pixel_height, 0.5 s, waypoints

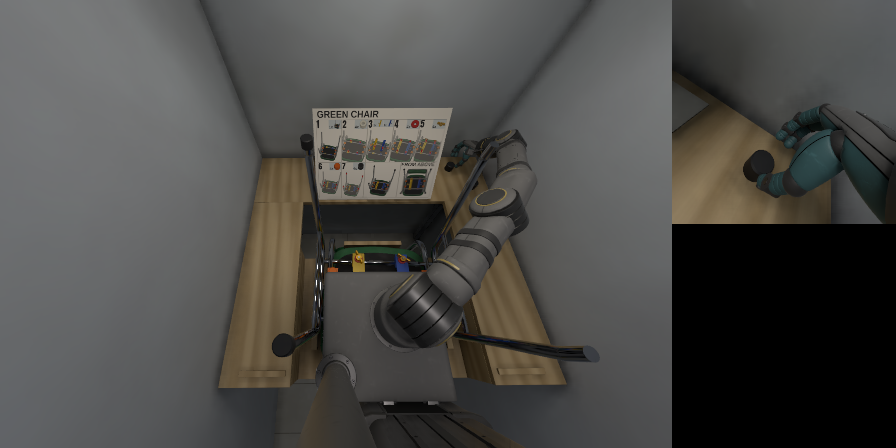R 459 642 618, -20 98 4, 8 -2 100, 44, tips 13 11 104, 20 67 105, 5 68 105. Base. Head 0 62. Camera 835, 0 88 47, 100 0 0

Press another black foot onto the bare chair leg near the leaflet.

R450164164500500500489t500506500i500495500m500495500 B500500500
